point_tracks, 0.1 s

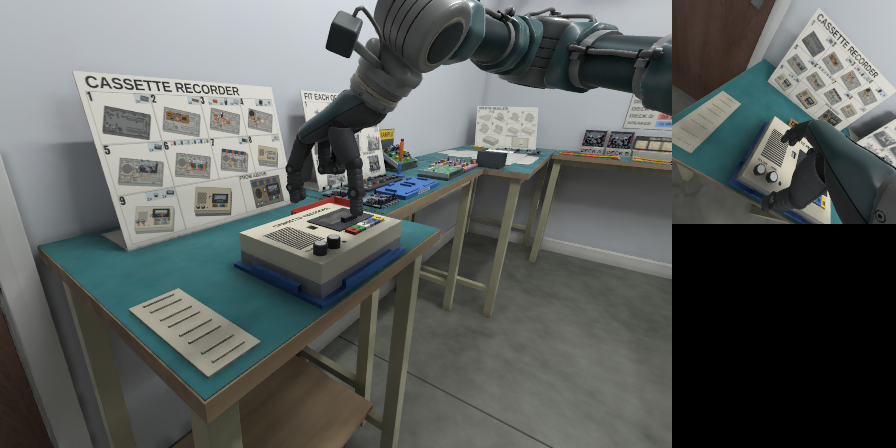R -15 -34 431, -3 94 33, -80 -22 56, 83, tips 15 -3 124, 23 93 126, 6 97 125, -10 40 67, -21 39 60. Base. Camera 253, 3 -94 -34
0: (325.4, 100.4, 0.391)
1: (356.1, 204.8, 0.402)
2: (295.3, 190.8, 0.460)
3: (0.015, -0.003, 0.124)
4: (0.023, 0.093, 0.126)
5: (0.006, 0.097, 0.125)
6: (-0.010, 0.040, 0.067)
7: (-0.021, 0.039, 0.060)
base: (0.000, 0.000, 0.000)

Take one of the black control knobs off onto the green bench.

0: (322.0, 122.7, 0.394)
1: (346.7, 224.0, 0.410)
2: (297.7, 210.7, 0.457)
3: (0.015, 0.007, 0.124)
4: (0.024, 0.082, 0.126)
5: (0.006, 0.085, 0.125)
6: (-0.010, 0.040, 0.066)
7: (-0.021, 0.039, 0.061)
